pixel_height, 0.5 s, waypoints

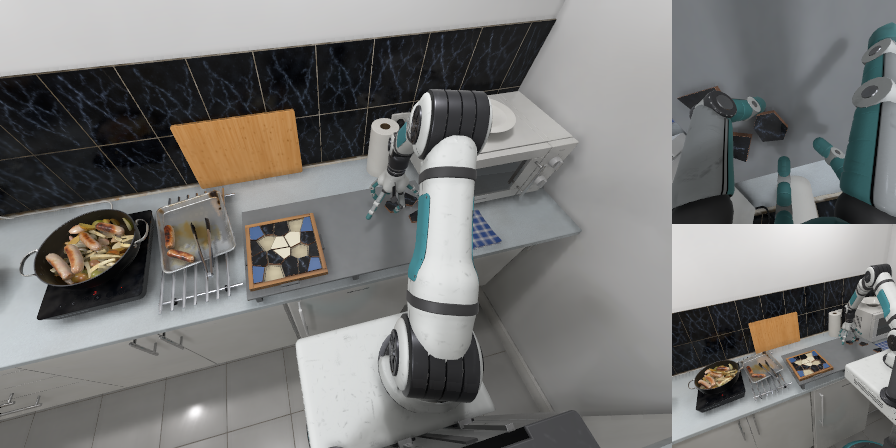R 194 781 669, -1 100 -1, -49 0 87, 79, tips 0 -47 147, 113 -37 129, 28 39 146, -28 38 146, -113 -37 129. Base. Camera 898, 0 81 59, 100 0 0

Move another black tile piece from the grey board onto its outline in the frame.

R393199106501514499500t500500500i499500501m500500500r500500500l501500500 B500500500
